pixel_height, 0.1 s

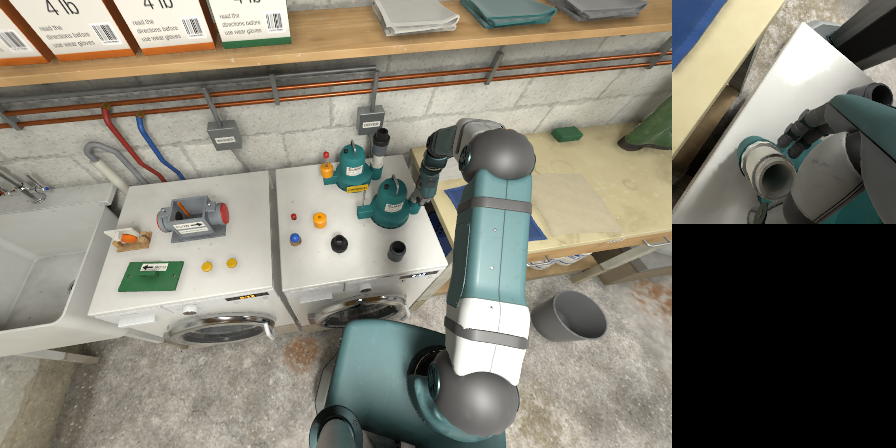R 312 740 617, 0 80 60, 0 60 -80, 62, tips 15 9 124, 21 85 125, 4 85 125. Base. Head 15 58. Camera 879, 0 85 53, 100 0 0

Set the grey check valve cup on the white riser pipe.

R421186142500500500501t500499500i500500500m500500500 B500500500 E499500
